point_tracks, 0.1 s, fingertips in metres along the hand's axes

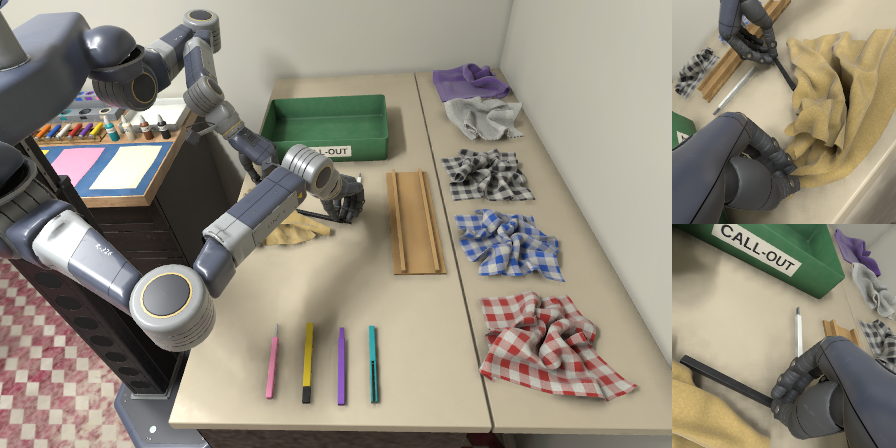R 2 -20 915, 6 72 69, 44 -64 63, 0, tips 15 43 123, 20 55 125, 4 55 125, -13 51 122, -28 53 109. L -180 -99 1019, 6 71 70, -92 -23 31, 0, tips 16 -40 125, 21 -52 126, 6 -49 126, -12 -47 122, -28 -49 109. Base. Camera 641, -7 -72 -70
0: (332.3, 169.8, 0.832)
1: (334.0, 216.6, 0.909)
2: (338.0, 210.9, 0.922)
3 thumb: (0.015, 0.043, 0.123)
4 index: (0.020, 0.055, 0.125)
5 middle: (0.004, 0.055, 0.125)
6 ring: (-0.013, 0.051, 0.122)
7 little: (-0.028, 0.053, 0.109)
10: (251.7, 141.0, 0.935)
11: (258.0, 181.8, 1.023)
12: (265.1, 183.3, 1.016)
13 thumb: (0.016, -0.040, 0.125)
14 index: (0.021, -0.052, 0.126)
15 middle: (0.006, -0.049, 0.126)
16 ring: (-0.012, -0.047, 0.122)
17 little: (-0.028, -0.049, 0.109)
base: (0.000, 0.000, 0.000)

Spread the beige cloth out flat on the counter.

0: (331.4, 168.1, 0.841)
1: (332.9, 214.6, 0.918)
2: (337.3, 209.1, 0.930)
3 thumb: (0.015, 0.044, 0.123)
4 index: (0.021, 0.054, 0.124)
5 middle: (0.004, 0.054, 0.124)
6 ring: (-0.013, 0.052, 0.122)
7 little: (-0.027, 0.053, 0.109)
10: (252.1, 141.9, 0.937)
11: (258.1, 182.5, 1.024)
12: (265.2, 184.1, 1.018)
13 thumb: (0.021, -0.080, 0.102)
14 index: (0.019, -0.030, 0.115)
15 middle: (0.005, -0.037, 0.119)
17 little: (-0.028, -0.048, 0.109)
